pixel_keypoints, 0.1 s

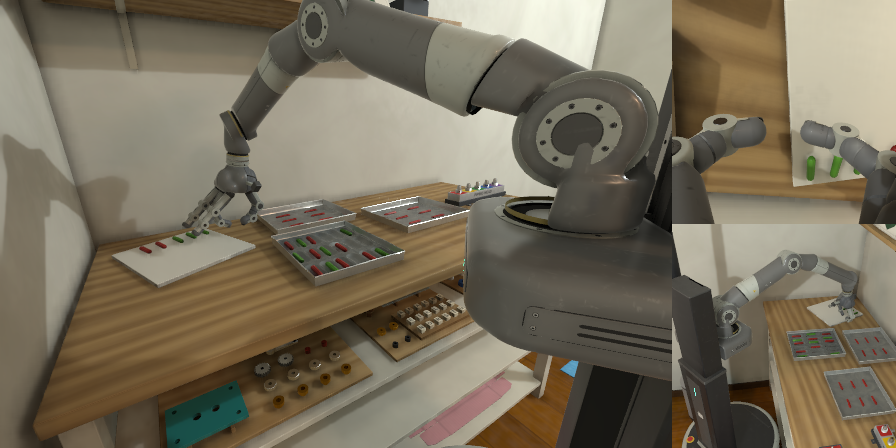R -292 2 902, -14 93 33, -70 15 -70, 29, tips 0 -28 158, 30 125 157, 0 25 160, -30 125 157. Base. Camera 332, -3 -95 -32

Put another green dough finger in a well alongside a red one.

R386442512391495524374500516t500500500i500500500m500500500r500501500 B500500500
